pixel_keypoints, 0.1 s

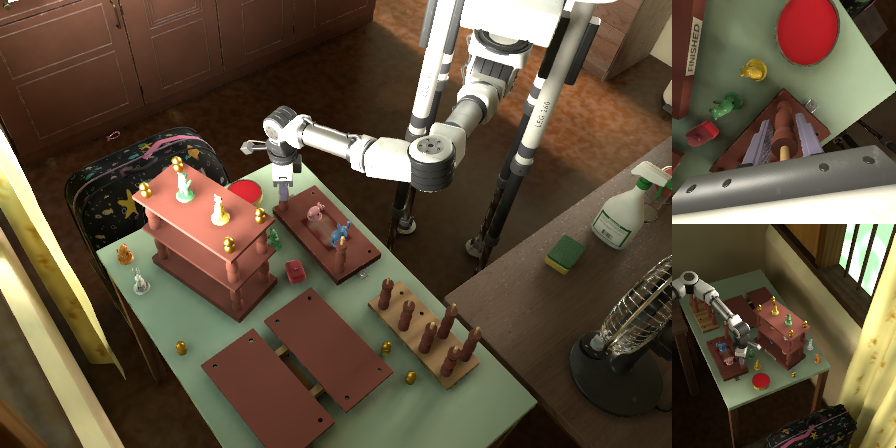R -133 -86 1548, -5 61 79, -6 -79 61, 33. Base. Camera 1276, 5 -61 -79

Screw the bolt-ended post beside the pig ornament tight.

R446398500452460501442435500 B500500500
